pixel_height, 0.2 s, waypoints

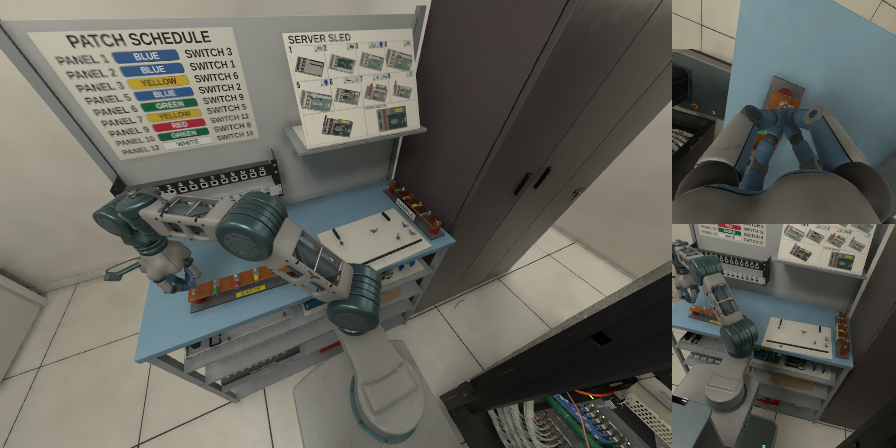R -425 566 337, 0 100 0, 3 0 100, 0, tips 0 -9 158, 10 0 159, 0 9 158, -10 0 158. Base. Camera 675, 0 70 71, 100 0 0

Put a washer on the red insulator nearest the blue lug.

R186282109500500500551t500457507i559500503m500544508r439500504 B500500500
